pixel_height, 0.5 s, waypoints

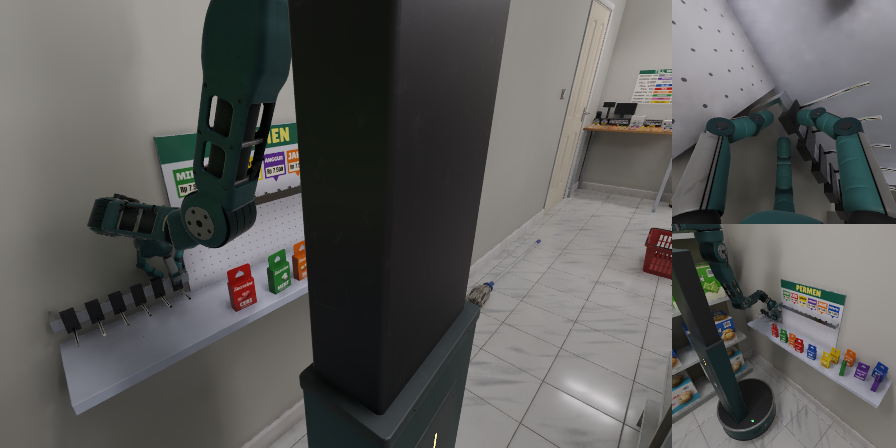R -428 412 703, -8 95 30, -31 26 -91, 33, tips 0 -23 153, 22 13 153, -22 13 153. Base. Camera 508, -1 38 92, 100 3 0

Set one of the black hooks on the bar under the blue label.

R170273092499500501486t500510500i499498500m509495500 B500500499
